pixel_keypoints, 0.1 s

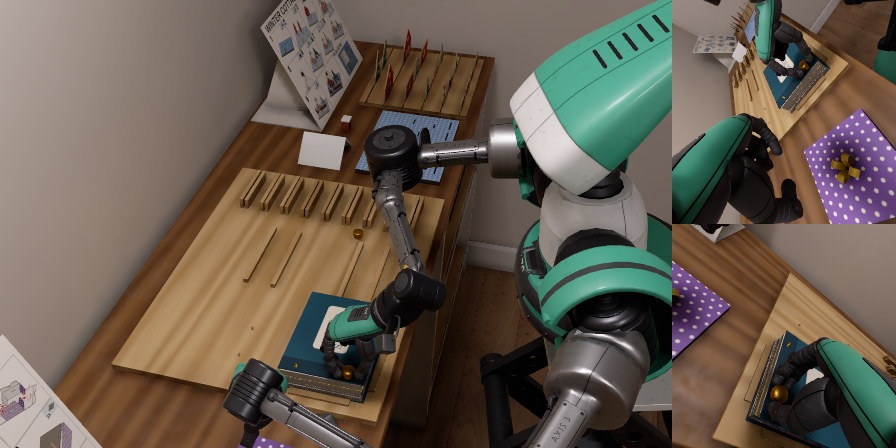R 21 239 1427, 0 79 61, -93 -22 28, 18, tips 15 29 125, 24 62 126, 7 63 126, -10 42 56, -22 42 51. L -116 290 1255, -29 72 63, -27 57 -78, 18, tips 17 -23 107, 17 -70 108, 6 -44 74, -10 -40 66, -21 -39 59. Base. Camera 1923, 0 -80 -60

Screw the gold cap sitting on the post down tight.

R513635500524720500500709501t501497500i500504500m500503500r500501500l501500500 L440722501416810502424784499t500500500i501500500m500500500r500500499l500500499 B500500500
